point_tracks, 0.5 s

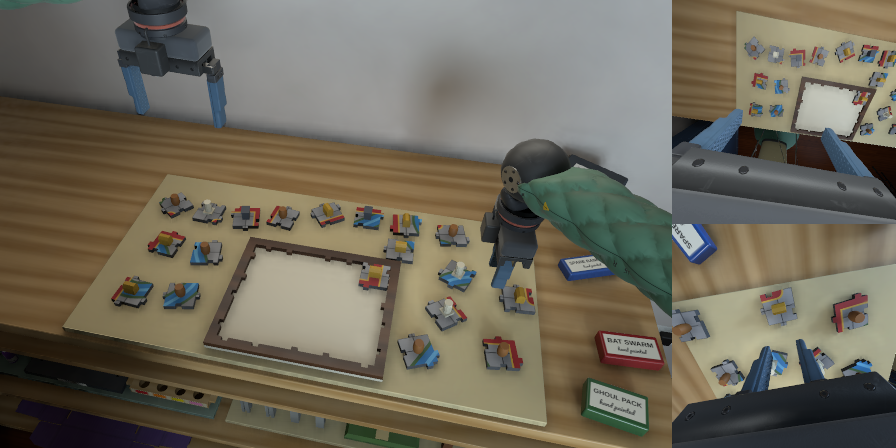R 264 76 856, -2 71 71, -13 70 -70, 34. L -221 -161 744, -2 71 70, 96 20 -18, 110. Camera 733, 2 -71 -70
0: (516.6, 217.3, 0.771)
1: (495.5, 257.5, 0.875)
2: (498.3, 282.8, 0.837)
10: (160.9, 26.9, 0.660)
11: (221.5, 116.9, 0.732)
12: (138.0, 102.0, 0.755)

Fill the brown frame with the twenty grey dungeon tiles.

0: (546.4, 228.1, 0.775)
1: (522.4, 267.3, 0.878)
2: (526.8, 292.8, 0.840)
10: (161.0, 27.1, 0.660)
11: (221.6, 117.0, 0.733)
12: (138.2, 102.1, 0.756)
